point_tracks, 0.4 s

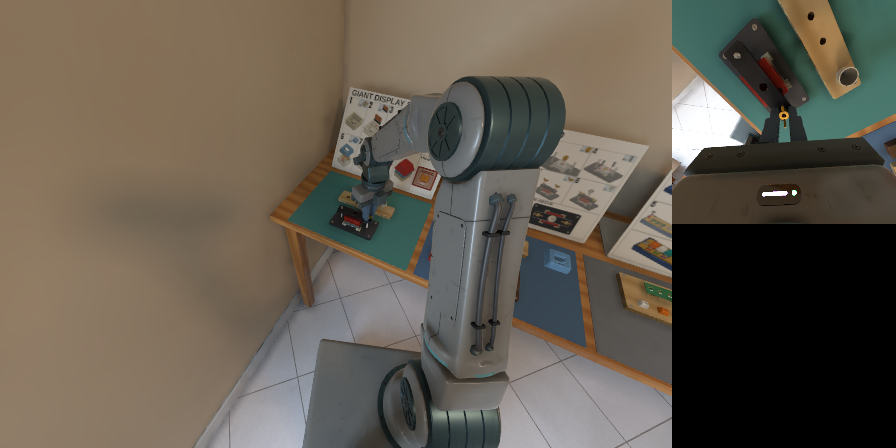R 101 -29 764, 0 65 76, 86 -39 34, 13. Base. Camera 635, 0 -65 -76
0: (372.3, 183.6, 0.674)
1: (363.5, 215.7, 0.759)
2: (372.1, 211.7, 0.770)
base: (0.000, 0.000, 0.000)

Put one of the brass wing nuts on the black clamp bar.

0: (373.3, 182.4, 0.676)
1: (361.5, 215.9, 0.758)
2: (375.8, 209.2, 0.776)
